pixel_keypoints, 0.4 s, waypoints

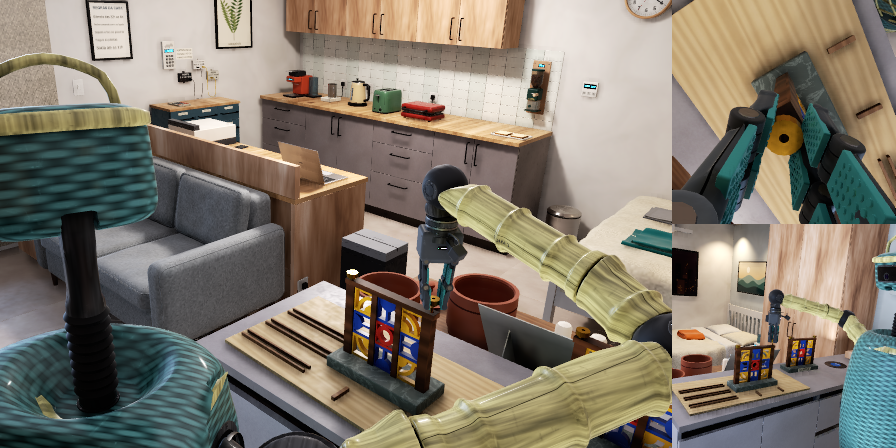R 199 147 1172, -3 94 34, -100 -2 -4, 21. Base. Camera 821, 4 -93 -36

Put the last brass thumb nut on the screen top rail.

R601527501600607500590608501 B500500500
